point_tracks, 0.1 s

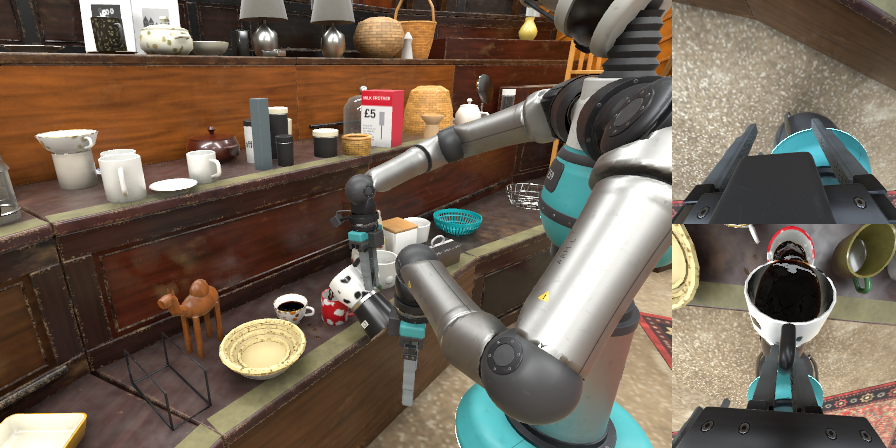R 85 142 976, 13 96 25, 68 -27 68, 14. L 133 279 732, 1 94 35, 25 -34 90, 80. Camera 631, -1 -94 -35
0: (364.9, 234.5, 0.946)
1: (366.1, 284.9, 0.965)
2: (374.9, 279.7, 0.988)
10: (412.7, 321.8, 0.690)
11: (411.3, 360.7, 0.777)
12: (406.3, 399.2, 0.687)

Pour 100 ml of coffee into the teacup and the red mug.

0: (363.8, 232.6, 0.948)
1: (367.6, 282.1, 0.969)
2: (372.8, 279.1, 0.983)
10: (412.7, 321.8, 0.690)
11: (411.4, 360.6, 0.777)
12: (406.4, 399.2, 0.687)
